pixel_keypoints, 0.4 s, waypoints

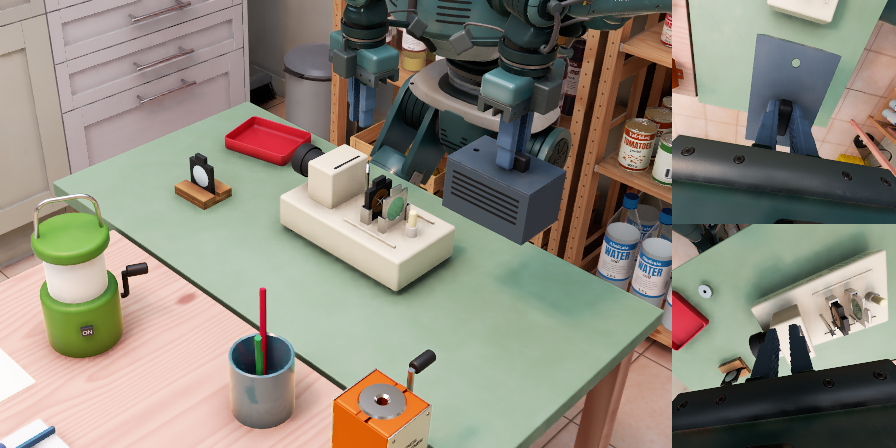R 38 -165 1429, -2 82 57, 59 47 -66, 13. L 220 -87 1188, -3 83 56, 69 -38 61, 14. Base. Camera 854, 3 -83 -56

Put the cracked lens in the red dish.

R548275449535382450552395452 L722284473713412473700423475 B500500500
